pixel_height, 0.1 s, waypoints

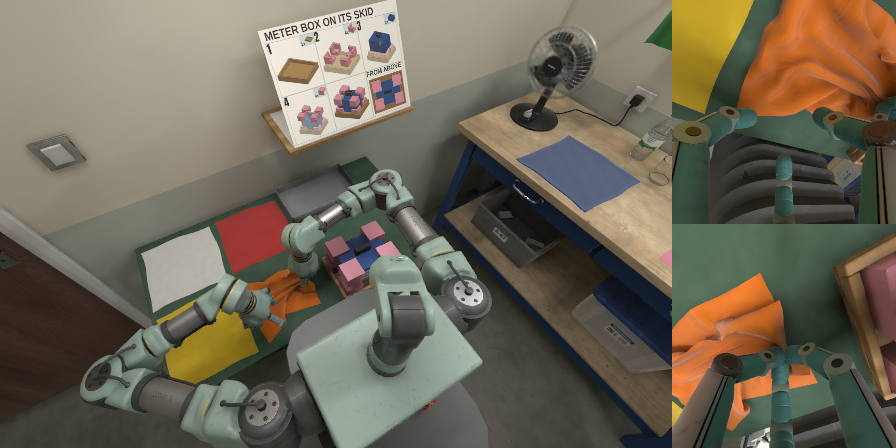R -101 948 473, 0 100 0, 86 1 -50, 0, tips 0 -7 145, 8 4 145, -7 0 144. L -194 916 333, 24 96 13, -1 -13 99, 61, tips 0 40 146, 33 -19 146, -32 -19 146. Base. Camera 993, 0 81 59, 100 0 0

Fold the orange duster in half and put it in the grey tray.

R305276045500500499525t500522485i471484475m528489477 L261311075490500517470t500485496i481511494m519511494 B500500500
